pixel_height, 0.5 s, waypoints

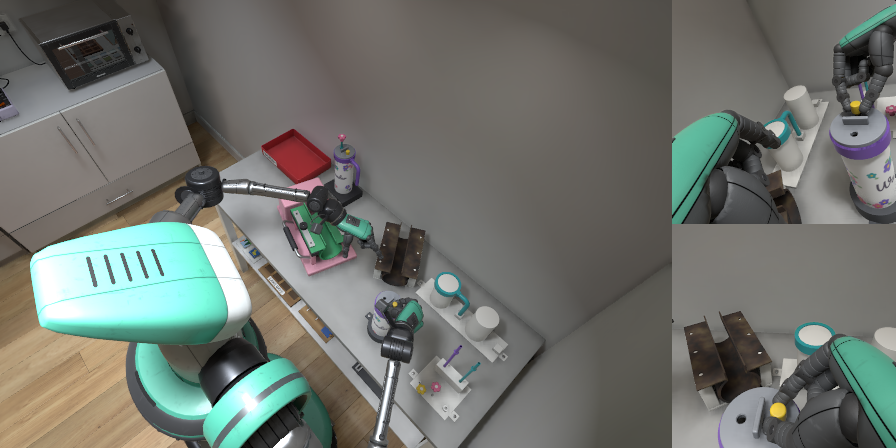R 180 1031 459, -28 78 56, 86 -6 50, 2, tips 16 34 124, 17 59 126, 7 45 63, -10 43 56, -22 41 51. L 89 986 599, 18 94 -29, -95 24 18, 65, tips 15 8 124, 15 -102 125, 6 -44 74, -10 -40 66, -22 -39 60. Base. Camera 1265, 1 81 59, 100 -1 0

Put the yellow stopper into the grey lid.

R394305225500500500498t501510497i501491497m500499500r500499500l500500501 L362254279500500500501t500499500i500500501m500500500r500500499l500500500 B500500500
